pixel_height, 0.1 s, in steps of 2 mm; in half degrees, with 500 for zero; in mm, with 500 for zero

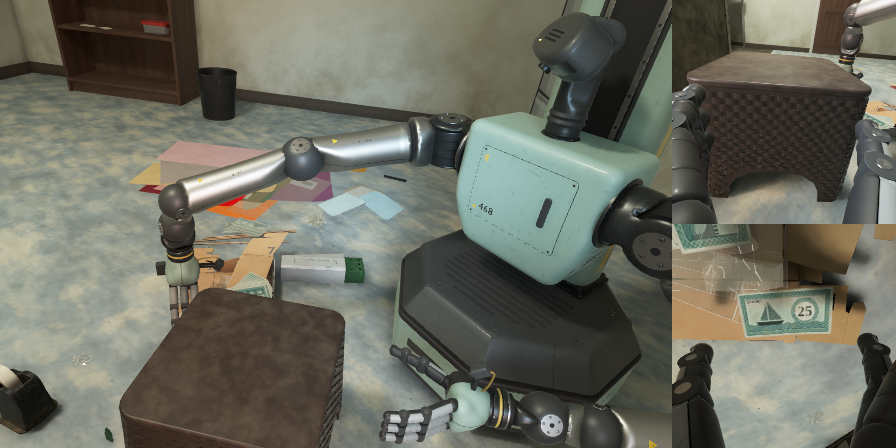R -312 746 805, 1 100 0, 27 0 -96, 126, tips 0 -75 145, 23 102 130, 0 74 147, -23 102 129. L 147 575 454, -98 1 19, 19 0 98, 126, tips 0 76 145, 23 -74 147, 0 -74 147, -23 -74 147. Camera 841, 4 51 86, 100 -8 0

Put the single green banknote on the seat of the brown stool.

R187306041500500500491t500509500i500501500m500491500r500500500 L394385133
